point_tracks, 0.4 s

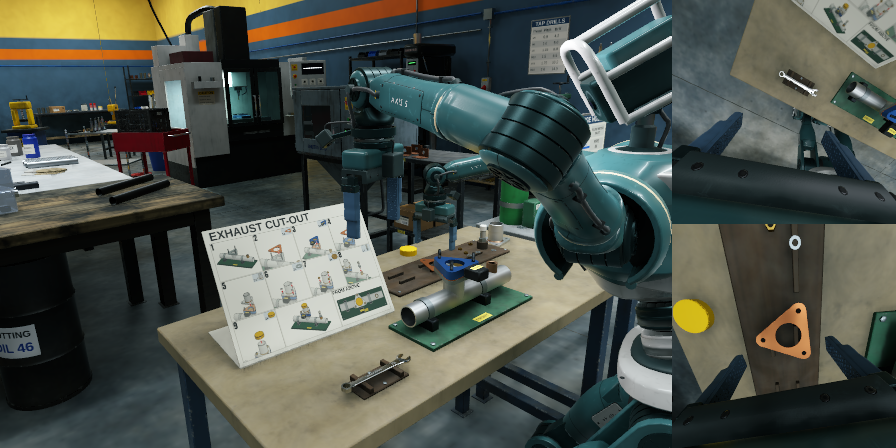R 299 56 1452, 5 96 27, 73 15 -67, 110. L 63 -5 782, 4 96 28, 60 -25 76, 110. Base. Camera 554, -4 -96 -28
0: (433.7, 203.0, 1.420)
1: (415.4, 237.8, 1.496)
2: (452.5, 245.3, 1.409)
10: (372.8, 146.3, 0.748)
11: (394.1, 211.0, 0.831)
12: (350.8, 230.3, 0.732)
base: (0.000, 0.000, 0.000)

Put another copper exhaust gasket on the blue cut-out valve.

0: (433.2, 209.9, 1.431)
1: (415.4, 243.7, 1.509)
2: (451.0, 252.3, 1.418)
10: (372.7, 146.4, 0.748)
11: (394.0, 211.0, 0.831)
12: (350.7, 230.3, 0.732)
